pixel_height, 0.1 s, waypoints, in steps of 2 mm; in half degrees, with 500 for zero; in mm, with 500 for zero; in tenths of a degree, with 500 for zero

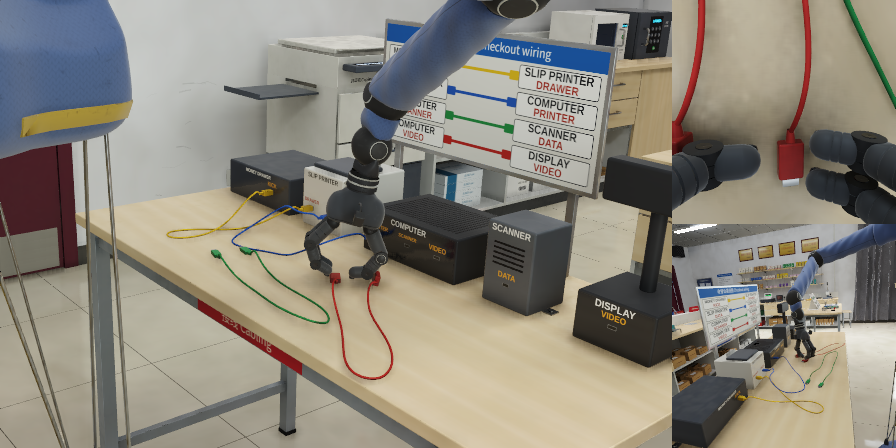R 30 608 1562, -19 98 0, -98 -19 2, 32, tips 0 -28 158, 15 27 160, -15 27 160. Base. Camera 1426, 1 31 95, 100 -4 0

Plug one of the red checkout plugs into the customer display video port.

R342273409500500498501i500500500m500500500 B500500500
